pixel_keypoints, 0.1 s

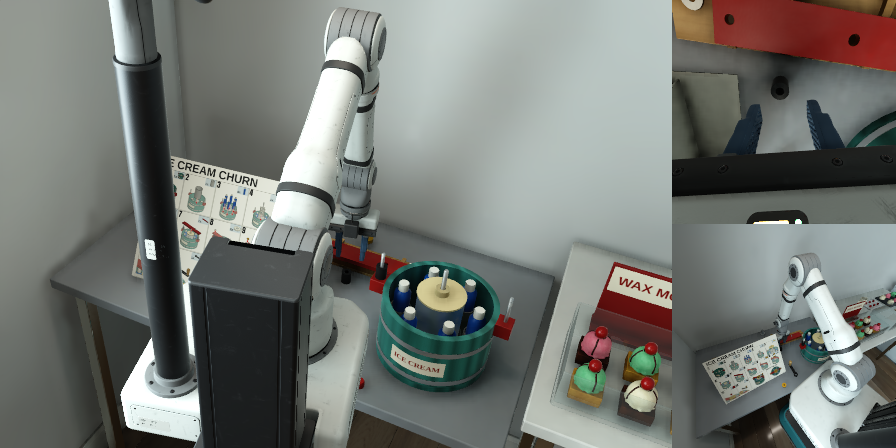R 34 68 1630, -6 80 59, 98 15 -11, 46. Base. Camera 1852, 6 -80 -59

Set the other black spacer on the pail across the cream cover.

R517485503500542503527549503
